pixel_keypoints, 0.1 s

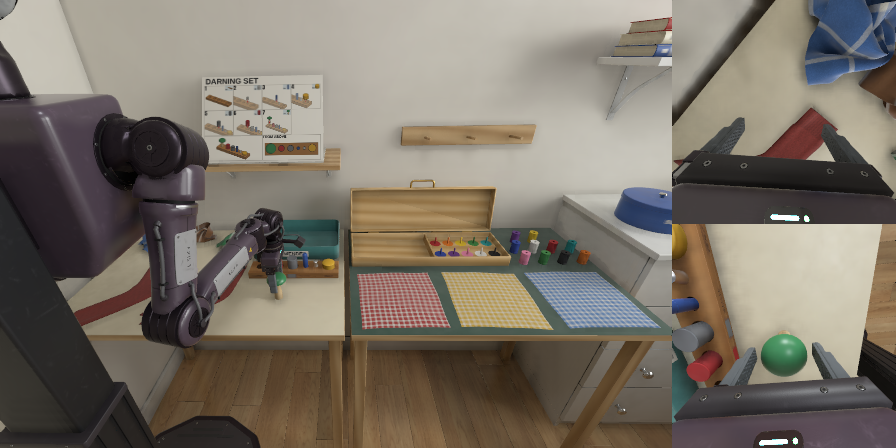R -185 176 962, 2 88 48, -2 48 -88, 78. L -734 84 1126, 2 88 48, 75 -33 57, 110. Base. Camera 1482, -2 -88 -48

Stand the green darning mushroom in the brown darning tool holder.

R436534501443569496437596505 L288489500 B500500500
